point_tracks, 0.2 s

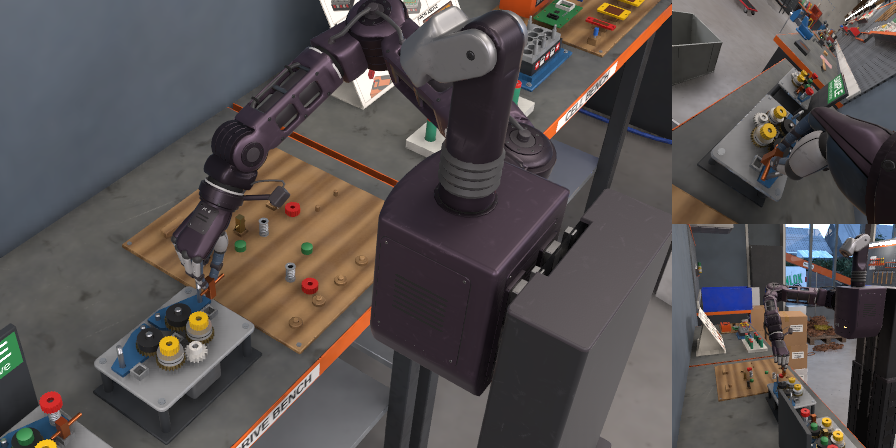R -186 80 1352, -3 75 66, -60 52 -61, 2, tips 13 28 104, 13 48 105, 6 38 53, -9 35 47, -18 35 43. Base. Camera 1990, 3 -75 -67
0: (200.9, 215.5, 1.272)
1: (211.9, 273.5, 1.359)
2: (201.3, 282.2, 1.345)
3: (0.013, 0.028, 0.104)
4: (0.013, 0.048, 0.105)
5: (0.006, 0.038, 0.053)
6: (-0.009, 0.035, 0.047)
7: (-0.018, 0.035, 0.043)
base: (0.000, 0.000, 0.000)

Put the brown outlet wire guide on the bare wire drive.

0: (201.8, 226.1, 1.284)
1: (211.9, 283.4, 1.369)
2: (202.4, 291.3, 1.357)
3: (0.013, 0.038, 0.101)
4: (0.015, 0.037, 0.102)
